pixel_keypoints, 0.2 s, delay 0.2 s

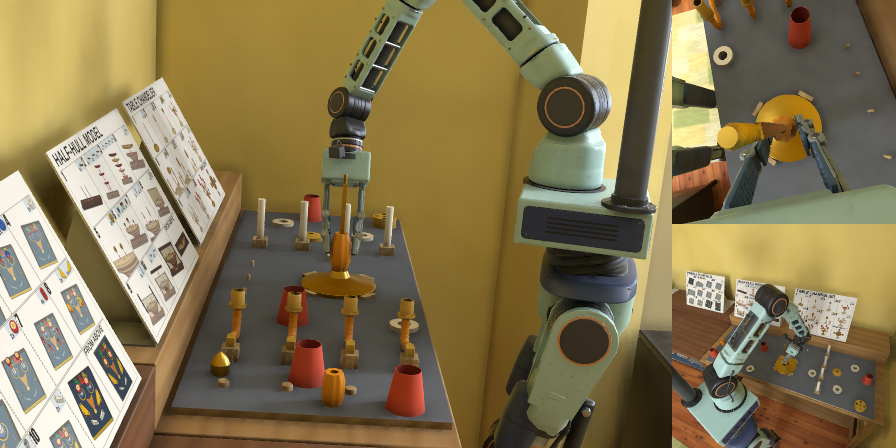R 10 38 1876, -6 99 -15, -100 -6 -2, 41. Base. Camera 1418, 6 -96 -26

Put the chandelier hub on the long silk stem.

R508439500523529500485527500 B500500500
